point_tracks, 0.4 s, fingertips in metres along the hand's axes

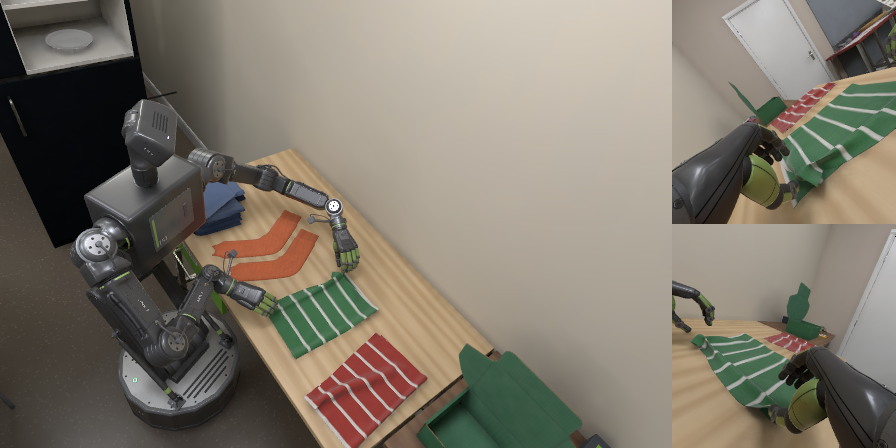R -229 267 1567, 46 49 74, 81 12 -58, 37, tips 15 21 124, 21 73 125, 4 72 125, -12 73 121, -28 75 109. L 22 159 1707, 1 94 34, -39 -31 87, 37, tips 15 -21 124, 21 -73 125, 4 -73 125, -13 -73 121, -28 -75 109. Base. Camera 2217, 14 -68 -72
0: (246.9, 287.4, 1.478)
1: (262.1, 299.3, 1.583)
2: (274.1, 303.0, 1.550)
3 thumb: (0.015, 0.021, 0.124)
4 index: (0.021, 0.073, 0.125)
5 middle: (0.004, 0.072, 0.125)
6 ring: (-0.012, 0.073, 0.121)
7 little: (-0.028, 0.075, 0.109)
10: (340.8, 235.8, 1.666)
11: (337.8, 262.8, 1.732)
12: (343.9, 268.9, 1.682)
13 thumb: (0.015, -0.021, 0.124)
14 index: (0.021, -0.073, 0.125)
15 middle: (0.004, -0.073, 0.125)
16 ring: (-0.013, -0.073, 0.121)
17 little: (-0.028, -0.075, 0.109)
base: (0.000, 0.000, 0.000)

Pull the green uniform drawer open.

0: (246.3, 271.2, 1.451)
1: (257.8, 287.0, 1.555)
2: (270.9, 290.3, 1.526)
3 thumb: (0.015, 0.020, 0.124)
4 index: (0.021, 0.074, 0.125)
7 little: (-0.027, 0.074, 0.109)
10: (336.5, 221.1, 1.641)
11: (334.3, 247.8, 1.714)
12: (341.7, 253.9, 1.668)
15 middle: (0.004, -0.072, 0.125)
16 ring: (-0.013, -0.073, 0.122)
17 little: (-0.028, -0.076, 0.109)
